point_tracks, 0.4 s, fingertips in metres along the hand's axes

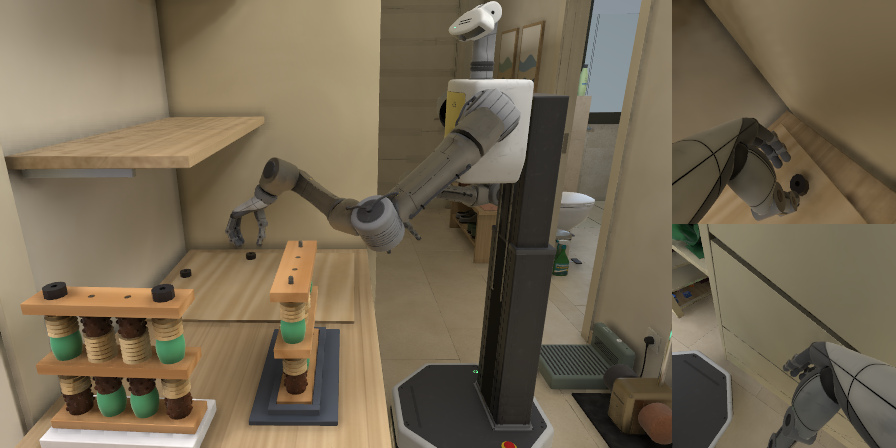R 255 75 1713, 39 88 29, -92 37 12, 104, tips 9 -10 133, 25 112 135, 7 113 135, -11 113 131. L -253 49 1326, 2 95 30, 98 5 -20, 41, tips 14 -22 134, 25 -79 135, 7 -79 135, -12 -80 132. Base. Camera 1400, -1 -95 -31
0: (391.2, 214.8, 1.679)
1: (417.8, 236.8, 1.706)
2: (387.1, 248.6, 1.720)
3 thumb: (0.009, -0.010, 0.133)
4 index: (0.025, 0.112, 0.135)
5 middle: (0.007, 0.113, 0.135)
6 ring: (-0.011, 0.113, 0.131)
10: (245.8, 200.0, 1.290)
11: (258.8, 240.2, 1.320)
12: (239.2, 239.1, 1.332)
13 thumb: (0.014, -0.022, 0.134)
14 index: (0.025, -0.079, 0.135)
15 middle: (0.007, -0.079, 0.135)
16 ring: (-0.012, -0.080, 0.132)
base: (0.000, 0.000, 0.000)

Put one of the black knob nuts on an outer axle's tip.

0: (391.4, 214.8, 1.678)
1: (418.0, 236.8, 1.705)
2: (387.2, 248.6, 1.720)
10: (245.8, 201.9, 1.290)
11: (258.6, 241.9, 1.321)
12: (239.1, 240.7, 1.333)
14 index: (0.025, -0.079, 0.136)
15 middle: (0.007, -0.079, 0.136)
16 ring: (-0.012, -0.081, 0.131)
